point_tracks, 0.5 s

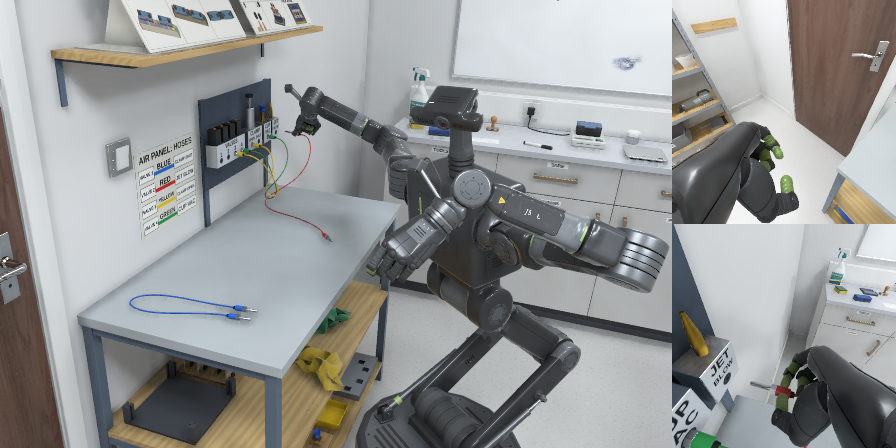R -146 -329 2190, -49 70 52, 41 -34 85, 2, tips 18 34 107, 20 57 108, 6 45 63, -10 42 56, -22 42 51. L 83 87 1095, -40 67 63, 65 -27 71, 13, tips 17 -27 106, 17 -67 107, 6 -44 74, -10 -40 66, -22 -39 59. Base. Camera 792, 4 -92 -39
0: (310.8, 108.9, 2.128)
1: (294.4, 135.4, 2.181)
2: (297.1, 134.2, 2.200)
3: (0.018, 0.034, 0.107)
4: (0.020, 0.057, 0.108)
5: (0.006, 0.045, 0.063)
6: (-0.010, 0.042, 0.056)
7: (-0.022, 0.042, 0.051)
10: (410.3, 227.2, 1.020)
11: (384.5, 267.0, 1.107)
12: (373.9, 272.8, 1.084)
13: (0.017, -0.027, 0.106)
14: (0.017, -0.067, 0.107)
15: (0.006, -0.044, 0.074)
16: (-0.010, -0.040, 0.066)
17: (-0.022, -0.039, 0.059)
base: (0.000, 0.000, 0.000)

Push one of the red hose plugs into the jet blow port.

0: (304.5, 109.5, 2.138)
1: (288.7, 135.8, 2.193)
2: (291.3, 134.6, 2.210)
3: (0.019, 0.043, 0.102)
4: (0.021, 0.047, 0.103)
7: (-0.021, 0.041, 0.051)
10: (410.4, 227.2, 1.020)
11: (384.7, 267.0, 1.107)
12: (374.1, 272.9, 1.084)
16: (-0.010, -0.040, 0.065)
17: (-0.021, -0.039, 0.059)
